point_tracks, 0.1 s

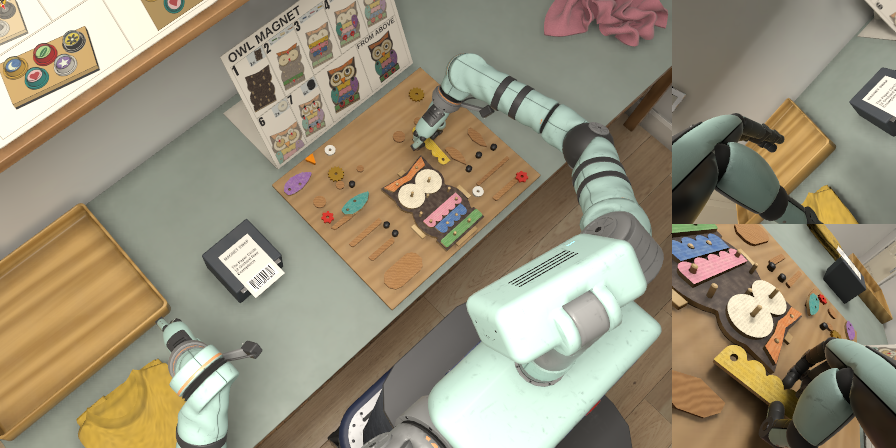R 201 -181 1594, 4 33 94, -80 58 -17, 8, tips 14 24 90, 15 53 91, 6 37 57. L -233 198 1145, -2 38 93, 67 69 -27, 81, tips 13 10 103, 18 -89 104, 3 -90 105. Base. Camera 1431, 2 -38 -93
0: (430.2, 115.7, 1.481)
1: (430.6, 137.8, 1.596)
2: (420.7, 145.0, 1.592)
3: (0.014, 0.024, 0.090)
4: (0.015, 0.053, 0.091)
5: (0.006, 0.037, 0.057)
10: (174.8, 328.8, 1.034)
11: (208.5, 370.5, 1.132)
12: (169.7, 324.0, 1.159)
13: (0.013, 0.010, 0.103)
14: (0.018, -0.089, 0.104)
15: (0.003, -0.090, 0.105)
base: (0.000, 0.000, 0.000)

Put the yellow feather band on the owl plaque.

0: (431.9, 118.3, 1.456)
1: (431.1, 139.3, 1.572)
2: (423.5, 147.1, 1.567)
3: (0.015, 0.026, 0.090)
4: (0.015, 0.051, 0.090)
5: (0.006, 0.037, 0.056)
10: (174.6, 328.9, 1.034)
11: (208.3, 370.6, 1.132)
12: (169.5, 324.1, 1.159)
